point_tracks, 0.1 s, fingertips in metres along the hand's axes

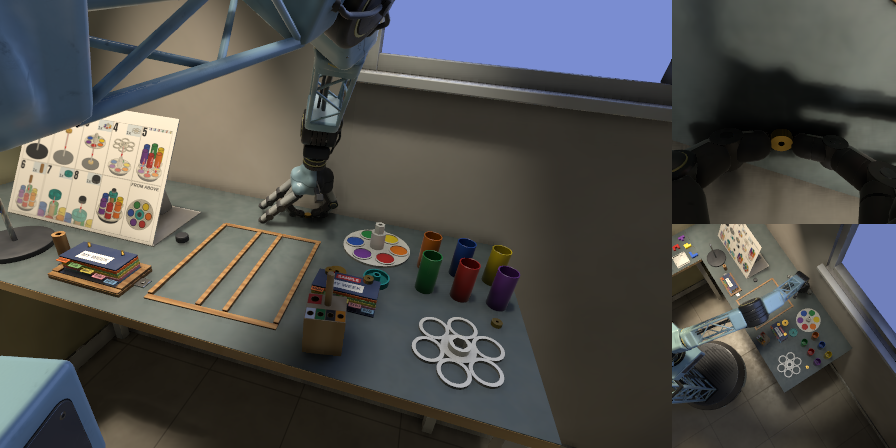R -84 -25 995, -16 72 67, -97 0 -24, 17, tips 0 -23 157, 30 125 157, 0 17 160, -30 123 158. Camera 1268, 9 -87 -48
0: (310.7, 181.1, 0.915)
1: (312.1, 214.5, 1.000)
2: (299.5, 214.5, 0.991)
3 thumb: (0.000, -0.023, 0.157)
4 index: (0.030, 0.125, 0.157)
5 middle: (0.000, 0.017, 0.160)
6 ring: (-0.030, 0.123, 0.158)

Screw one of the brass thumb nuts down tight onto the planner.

0: (310.3, 182.2, 0.916)
1: (311.4, 215.5, 1.001)
2: (299.3, 215.4, 0.992)
3 thumb: (0.000, -0.023, 0.156)
4 index: (0.030, 0.120, 0.161)
5 middle: (0.000, 0.015, 0.159)
6 ring: (-0.030, 0.121, 0.159)
